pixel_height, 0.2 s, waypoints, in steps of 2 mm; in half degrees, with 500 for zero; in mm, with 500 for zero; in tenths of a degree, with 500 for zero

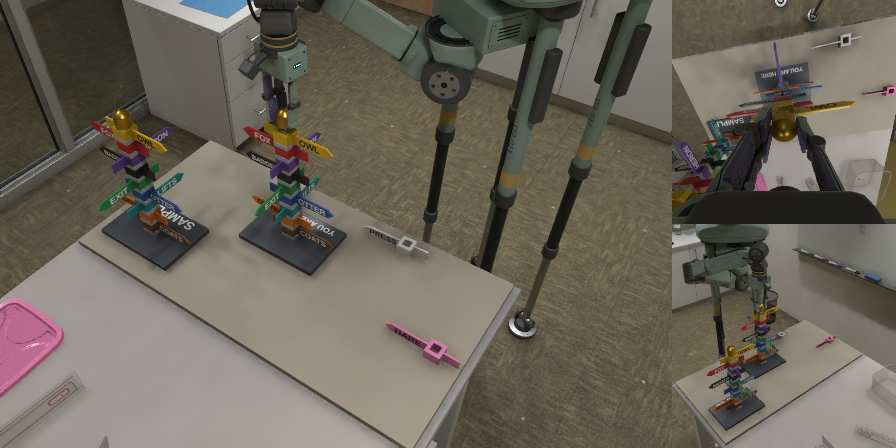R -95 696 963, 0 100 0, 71 0 -70, 31. Base. Camera 1802, 0 72 70, 100 0 0

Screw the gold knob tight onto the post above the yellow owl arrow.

R284115551500500500492 B500500500
